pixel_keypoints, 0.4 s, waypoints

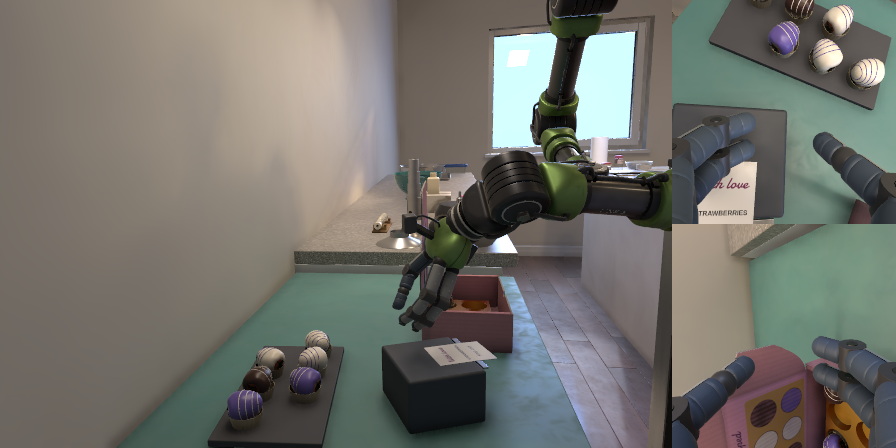R 322 -21 1136, -74 54 39, 61 79 8, 44, tips 0 -31 146, 12 29 147, -12 30 147. L 106 127 741, -50 85 14, -17 -25 95, 44, tips 0 31 145, 12 -30 147, -12 -30 147. Base. Camera 394, -4 -98 -18

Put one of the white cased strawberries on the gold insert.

R686440500630466500648503500t500499500i500500500m500500500 L525528577486627536513646549t500500500i500500500m500500500 B500500500
